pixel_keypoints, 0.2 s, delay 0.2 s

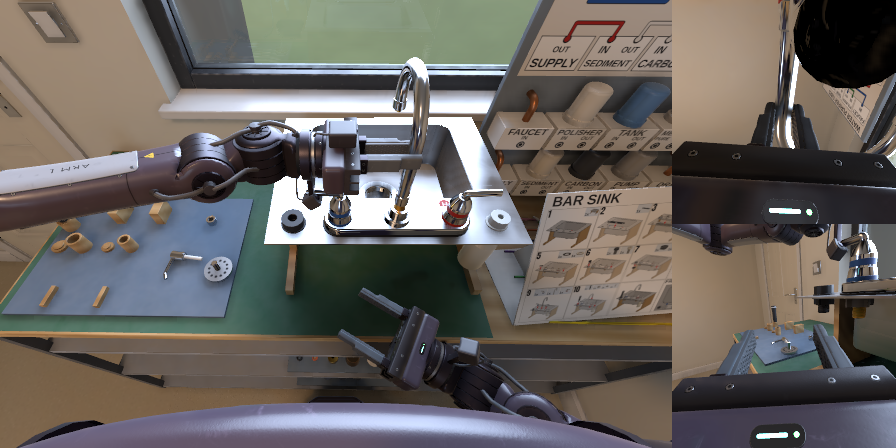R 33 147 465, -86 -49 12, 47 -71 53, 66. L 104 -96 402, 100 0 -1, 1 -80 60, 19. Base. Head 0 53. Camera 644, 0 -60 -80

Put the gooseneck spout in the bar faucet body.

R586694500 L488412538569404525571419553 B500500500
